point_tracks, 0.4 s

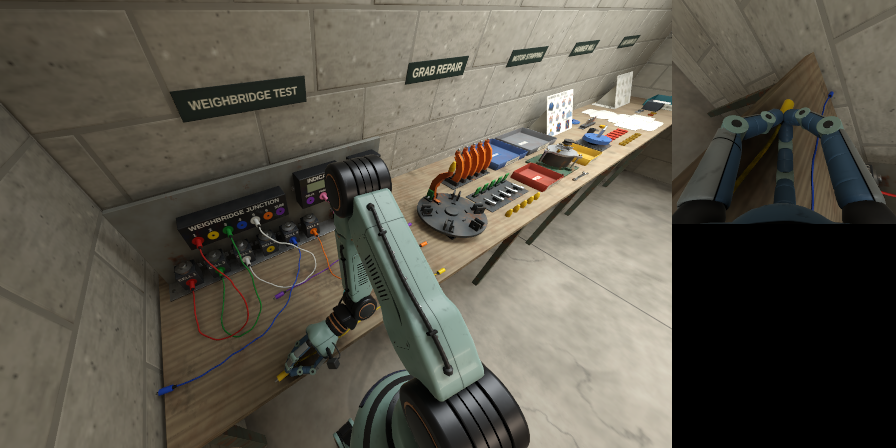R -119 383 597, -73 68 -8, -68 -73 11, 3, tips 0 -10 146, 7 4 145, -9 7 147. Base. Camera 1567, 0 -72 -69
0: (323.4, 334.5, 0.607)
1: (293.1, 370.2, 0.596)
2: (287.3, 363.2, 0.598)
3: (0.000, -0.010, 0.146)
4: (0.007, 0.004, 0.145)
5: (-0.009, 0.007, 0.147)
base: (0.000, 0.000, 0.000)

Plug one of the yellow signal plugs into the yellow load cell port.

0: (323.0, 330.4, 0.588)
1: (291.3, 366.7, 0.577)
2: (286.2, 360.5, 0.579)
3: (0.000, -0.007, 0.145)
4: (0.005, 0.003, 0.145)
5: (-0.004, 0.003, 0.144)
